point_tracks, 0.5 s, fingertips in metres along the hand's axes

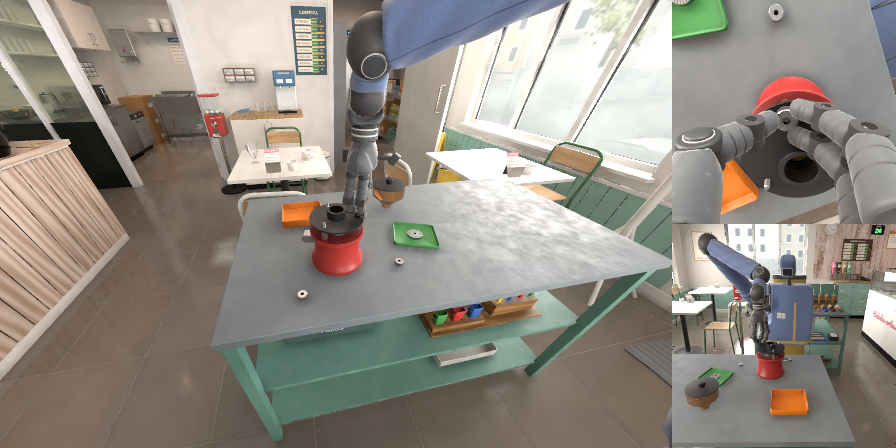R 64 -45 609, 0 83 56, -38 52 -77, 9, tips 0 -16 176, 15 15 177, -15 15 177. Camera 1336, 0 -82 -57
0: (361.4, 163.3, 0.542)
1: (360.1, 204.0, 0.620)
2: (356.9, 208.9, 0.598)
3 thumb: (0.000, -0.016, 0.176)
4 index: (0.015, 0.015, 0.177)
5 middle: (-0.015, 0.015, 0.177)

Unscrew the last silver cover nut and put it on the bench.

0: (360.3, 164.2, 0.541)
1: (355.2, 205.6, 0.616)
2: (359.8, 208.6, 0.602)
3 thumb: (0.000, -0.014, 0.175)
4 index: (0.015, 0.013, 0.177)
